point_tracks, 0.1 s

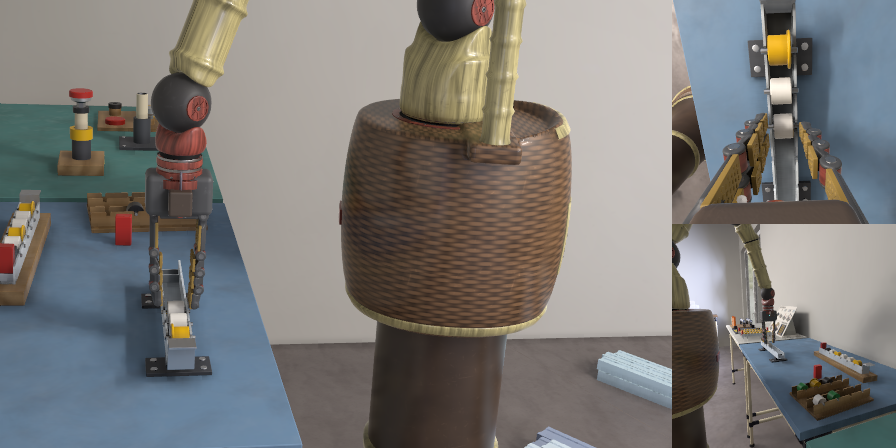R -232 97 1548, -7 95 31, -98 -1 -21, 37. Camera 668, 7 -95 -31
0: (177.1, 210.9, 1.511)
1: (194.7, 289.6, 1.554)
2: (154.8, 289.8, 1.542)

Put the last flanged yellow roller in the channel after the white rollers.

0: (176.7, 191.6, 1.524)
1: (195.3, 270.4, 1.566)
2: (153.6, 270.0, 1.555)
